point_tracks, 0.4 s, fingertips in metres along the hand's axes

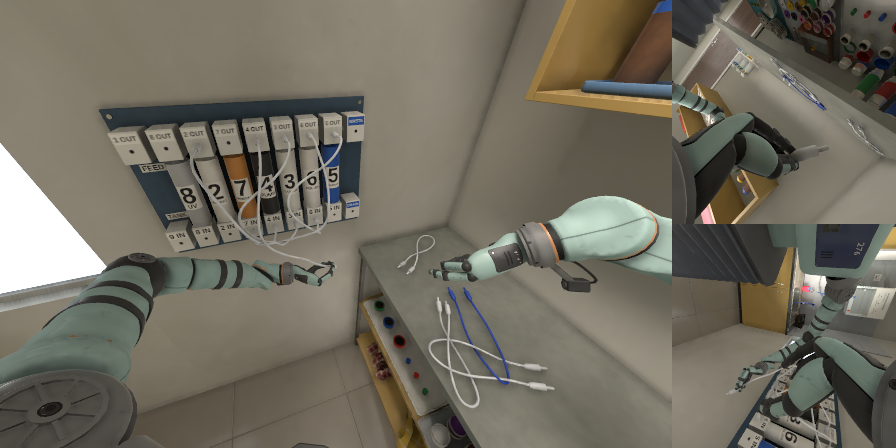R 204 77 410, -33 17 93, -89 28 -37, 34, tips 13 7 105, 13 71 106, 6 36 62. L -19 130 696, 72 -40 56, -69 -46 55, 3, tips 12 -30 105, 17 -47 106, 3 -44 104. Base. Head 20 34. Camera 1512, -1 -81 -58
0: (518.0, 265.4, 0.299)
1: (456.6, 259.9, 0.420)
2: (435.8, 270.1, 0.400)
3 thumb: (0.013, 0.007, 0.105)
4 index: (0.013, 0.071, 0.106)
5 middle: (0.006, 0.036, 0.062)
10: (297.4, 286.8, 0.628)
11: (326.4, 263.0, 0.702)
12: (331.4, 267.1, 0.690)
13 thumb: (0.012, -0.030, 0.105)
14 index: (0.017, -0.047, 0.106)
15 middle: (0.003, -0.044, 0.104)
base: (0.000, 0.000, 0.000)
head: (0.350, 0.595)

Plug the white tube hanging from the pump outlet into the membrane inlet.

0: (517.9, 265.4, 0.299)
1: (456.5, 259.9, 0.420)
2: (435.7, 270.1, 0.400)
10: (304.9, 285.4, 0.645)
11: (331.3, 255.9, 0.699)
12: (335.9, 260.3, 0.694)
13 thumb: (0.014, -0.045, 0.100)
14 index: (0.017, -0.036, 0.102)
15 middle: (0.003, -0.041, 0.103)
